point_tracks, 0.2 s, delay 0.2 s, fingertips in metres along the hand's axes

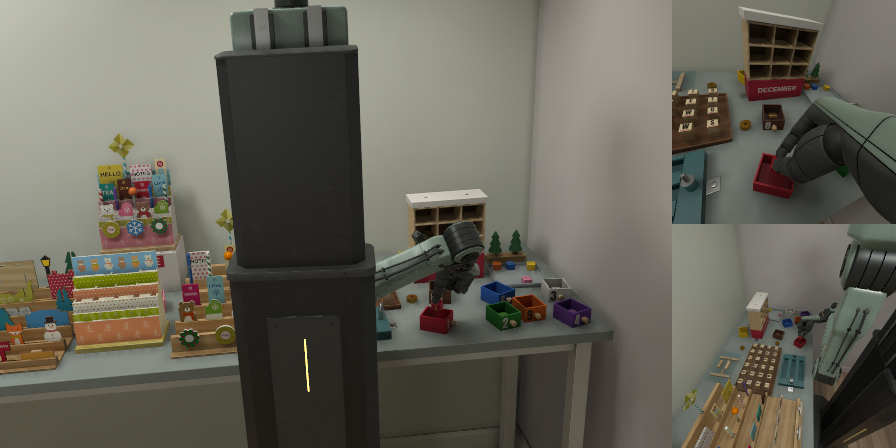R 247 172 1581, -30 79 53, 56 -30 77, 0, tips 19 46 149, 22 66 151, 8 53 81, -13 50 72. Base. Camera 781, -5 -94 -33
0: (457.8, 256.2, 1.518)
1: (436.0, 296.1, 1.573)
2: (439.7, 292.9, 1.589)
3 thumb: (0.019, 0.046, 0.149)
4 index: (0.022, 0.066, 0.151)
5 middle: (0.008, 0.053, 0.081)
6 ring: (-0.013, 0.050, 0.072)
base: (0.000, 0.000, 0.000)

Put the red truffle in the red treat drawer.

0: (456.5, 271.8, 1.529)
1: (434.9, 310.9, 1.584)
2: (438.5, 307.6, 1.600)
3 thumb: (0.020, 0.050, 0.148)
4 index: (0.022, 0.062, 0.150)
5 middle: (0.008, 0.052, 0.081)
